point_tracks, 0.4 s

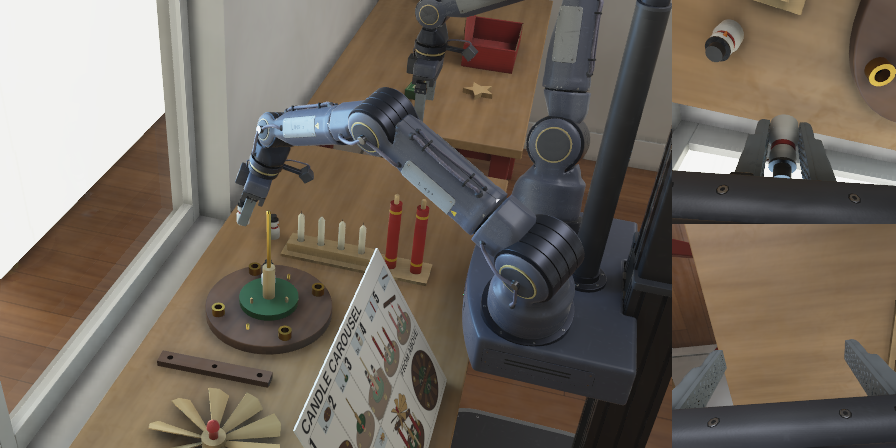R 196 -263 1892, -4 82 57, -29 54 -79, 110. L -191 -19 1788, -36 74 56, -9 57 -82, 25. Base. Camera 1873, 4 -82 -57
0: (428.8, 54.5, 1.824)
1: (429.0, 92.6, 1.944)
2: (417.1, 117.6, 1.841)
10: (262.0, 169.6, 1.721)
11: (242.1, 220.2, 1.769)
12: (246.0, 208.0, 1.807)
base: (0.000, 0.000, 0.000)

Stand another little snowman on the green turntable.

0: (428.9, 54.5, 1.824)
1: (429.0, 92.5, 1.944)
2: (417.2, 117.6, 1.841)
10: (255.7, 160.4, 1.670)
11: (237.2, 205.8, 1.739)
12: (241.9, 200.9, 1.755)
